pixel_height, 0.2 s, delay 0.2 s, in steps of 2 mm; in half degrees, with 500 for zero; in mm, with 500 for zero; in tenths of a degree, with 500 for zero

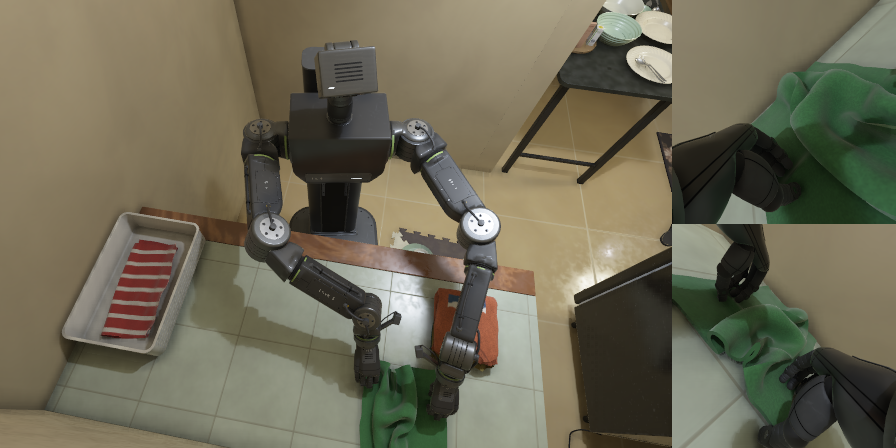R 112 1036 115, 1 100 -5, 6 -5 -100, 52, tips 12 7 104, 18 71 106, 3 71 106, -10 70 102, -23 70 93. L 265 1033 38, 0 100 0, 15 0 99, 16, tips 13 -26 104, 17 -55 105, 3 -54 105, -10 -50 102, -24 -51 92. Base. Camera 1909, 2 89 46, 100 -2 0

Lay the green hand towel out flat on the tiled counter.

R369368435499500501463t502529496i500482498m500487499r500489500l500490499 L430399437500500500501t500500500i500499501m500500500r500499500l500500500 B500500500
